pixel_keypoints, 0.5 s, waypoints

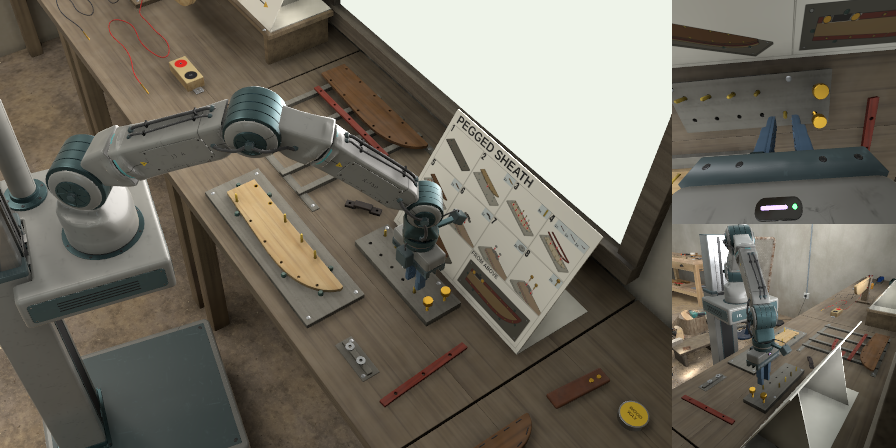R 162 112 1674, 0 66 75, 55 62 -56, 22. Base. Camera 2190, -1 -66 -75

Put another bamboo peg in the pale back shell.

R581539514572584513584604513 B500500500
